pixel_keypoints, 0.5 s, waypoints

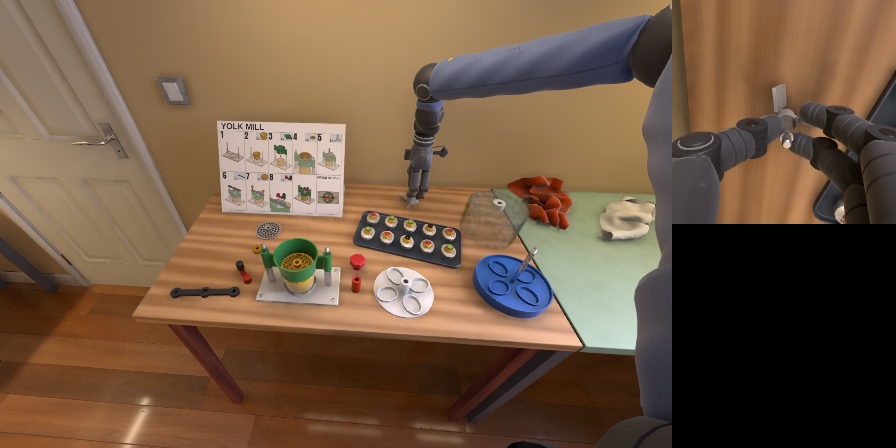R 268 -118 963, 1 74 67, 0 67 -74, 9, tips 0 -12 175, 15 24 178, -15 14 175. Base. Camera 620, 0 -74 -67

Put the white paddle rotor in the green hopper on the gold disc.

R582385453574433453575437461t500506498i500500500m500492497 B500500500
